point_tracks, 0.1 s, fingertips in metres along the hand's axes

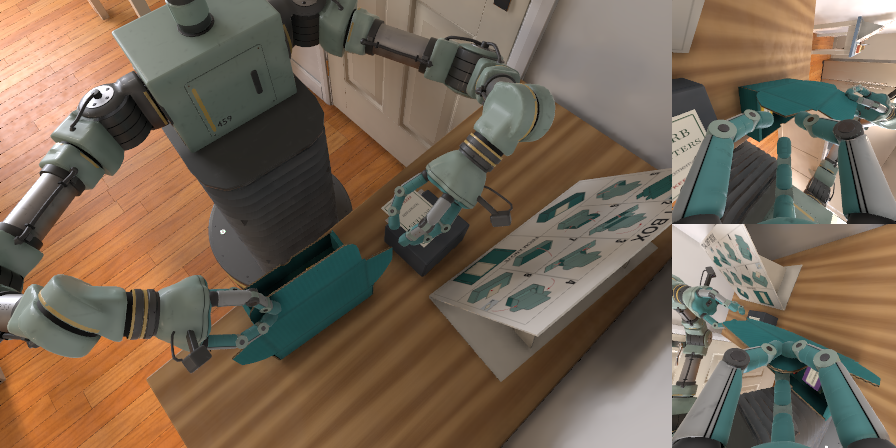R -97 124 590, 84 9 53, -47 59 66, 1, tips 0 -9 147, 5 1 145, -10 3 148. L 113 13 669, -60 72 34, -13 34 -93, 29, tips 0 23 147, 20 -11 146, -20 -11 146. Base. Camera 804, -7 -42 -90
0: (178.7, 312.2, 0.526)
1: (269.6, 307.2, 0.583)
2: (264.3, 313.8, 0.596)
3 thumb: (0.000, -0.009, 0.147)
4 index: (0.005, 0.001, 0.145)
5 middle: (-0.010, 0.003, 0.148)
10: (458.1, 174.7, 0.628)
11: (406.0, 237.0, 0.646)
12: (405.0, 225.9, 0.692)
13 thumb: (0.000, 0.023, 0.147)
14 index: (0.020, -0.011, 0.146)
15 middle: (-0.020, -0.011, 0.146)
base: (0.000, 0.000, 0.000)

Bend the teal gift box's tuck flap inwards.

0: (181.3, 302.5, 0.571)
1: (269.2, 306.1, 0.603)
2: (266.1, 315.4, 0.613)
3 thumb: (0.000, 0.002, 0.140)
4 index: (-0.007, -0.004, 0.138)
5 middle: (0.009, -0.005, 0.137)
10: (458.3, 175.2, 0.628)
11: (406.2, 237.5, 0.646)
12: (405.2, 226.3, 0.692)
14 index: (0.020, -0.012, 0.146)
